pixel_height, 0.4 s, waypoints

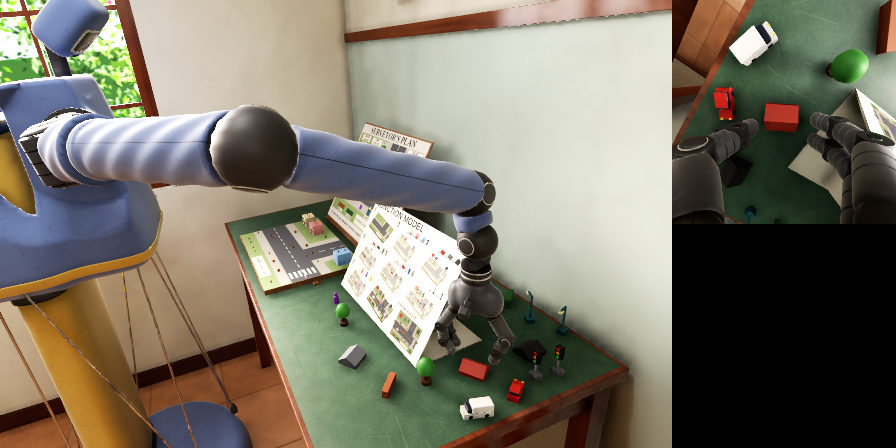R 239 640 732, 0 100 0, -81 0 59, 66, tips 0 -45 177, 15 44 178, -15 44 178. Base. Camera 702, -4 39 92, 100 10 0

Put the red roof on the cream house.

R473362025501502501501t500500500i500500500m500500500 B500500500
